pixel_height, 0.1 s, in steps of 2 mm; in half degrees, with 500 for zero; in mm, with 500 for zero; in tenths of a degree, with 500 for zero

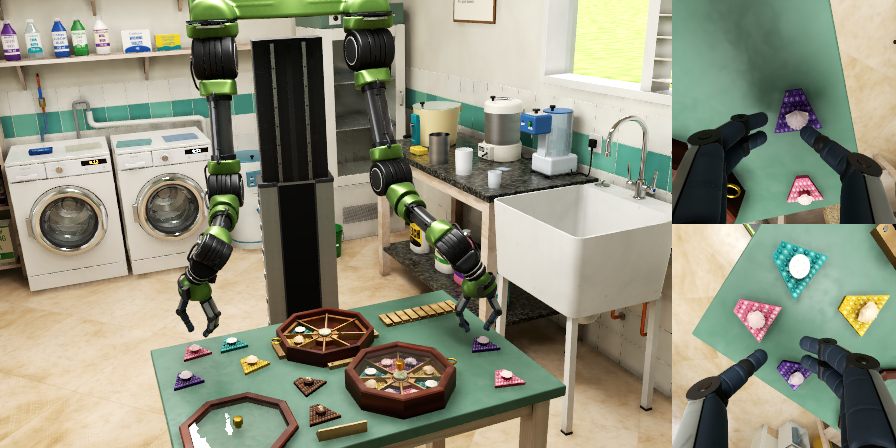R -392 825 1587, 0 100 0, 92 0 -39, 35, tips 0 -27 145, 12 25 147, -12 25 147. L 340 861 1615, -2 100 1, 100 2 -9, 35, tips 0 27 145, 12 -26 146, -12 -26 146. Base. Camera 1747, -1 33 94, 100 4 0

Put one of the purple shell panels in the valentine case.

R199327461500500500501t500500500i500500500m500500500 L484327439498519498501t500499500i500500500m500500500 B500500500
